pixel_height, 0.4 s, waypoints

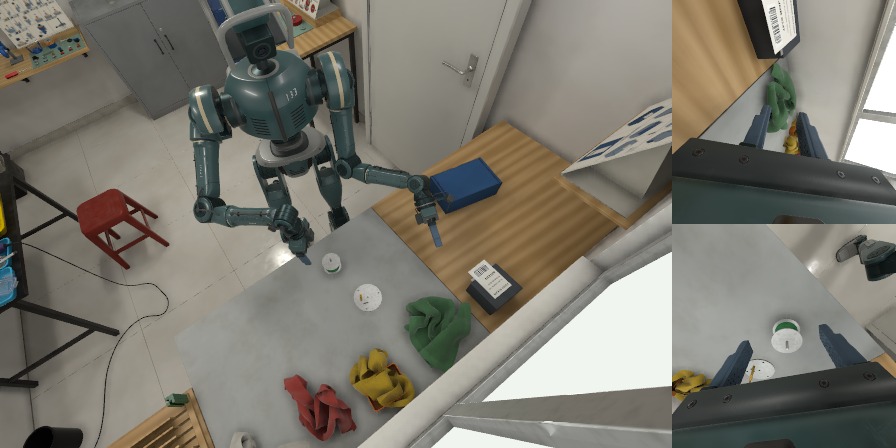R -203 978 485, 14 99 -3, 4 2 100, 90. L 235 973 482, 24 45 -86, -15 -86 -50, 35. Base. Camera 1116, -9 86 51, 99 11 0

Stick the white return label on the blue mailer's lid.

L451240144490471513505 B500500500
